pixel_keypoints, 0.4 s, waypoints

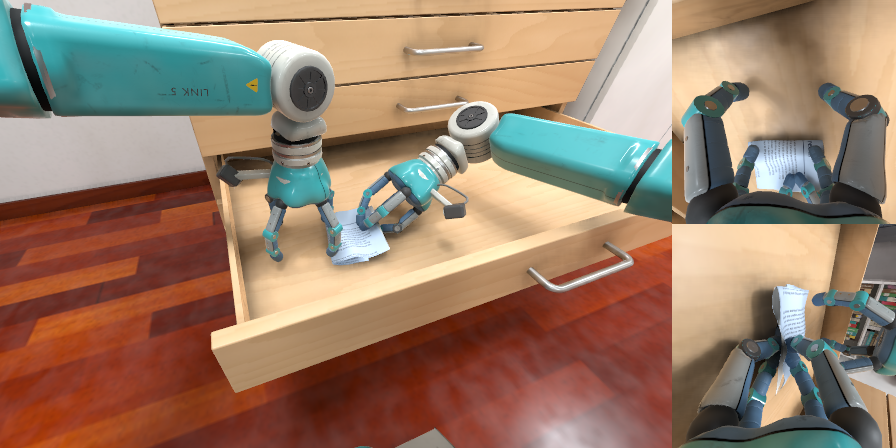R 49 0 473, -76 64 13, -64 -77 2, 4, tips 0 -10 125, 8 0 123, 0 7 123, -11 0 124. L -49 15 444, -2 77 64, -80 -40 45, 92, tips 0 53 123, 53 0 123, 0 -52 124, -53 0 123. Camera 606, 0 -77 -64

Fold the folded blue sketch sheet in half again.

R596412465537493463529479463t500505498i495500497m500495497r505500498 L448405441426497448490541450t500500500i500500500m500499500r500500500
